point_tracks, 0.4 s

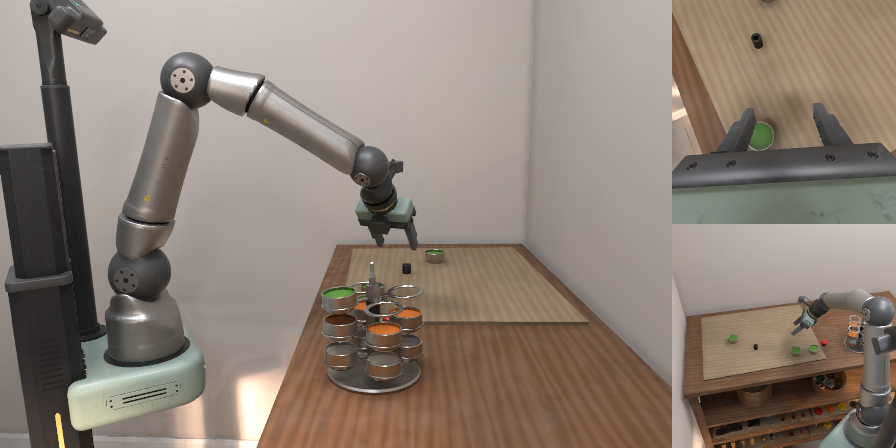R 131 39 1177, 32 66 68, 88 7 -48, 68. Base. Camera 406, -3 -98 -19
0: (381.5, 203.1, 1.095)
1: (377.2, 239.2, 1.198)
2: (414.9, 242.8, 1.156)
base: (0.000, 0.000, 0.000)

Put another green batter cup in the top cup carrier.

0: (401.8, 198.8, 1.206)
1: (394.1, 235.5, 1.302)
2: (429.7, 238.2, 1.263)
